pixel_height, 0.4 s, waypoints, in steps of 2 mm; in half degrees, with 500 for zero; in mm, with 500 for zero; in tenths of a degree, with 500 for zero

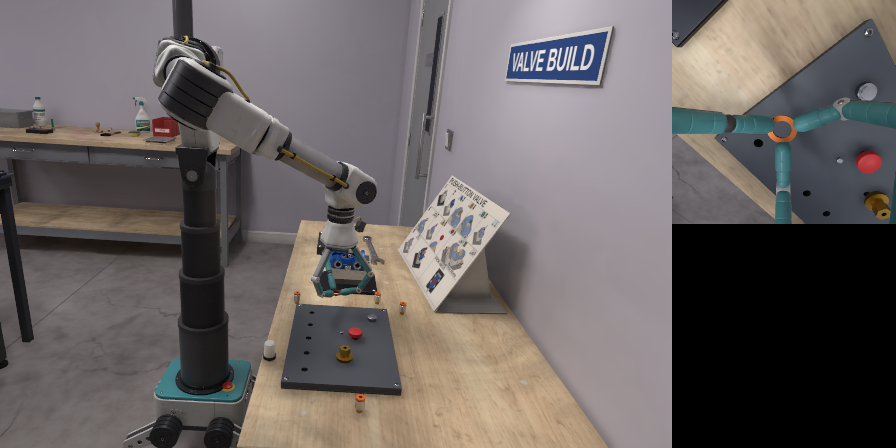R 29 510 984, 0 100 0, 37 0 -93, 20, tips 0 -16 166, 15 8 167, -15 8 167. Base. Camera 1431, 2 31 95, 100 -6 0

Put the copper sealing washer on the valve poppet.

R343260489500568500485t500503499i495498497m505498497 B500501500
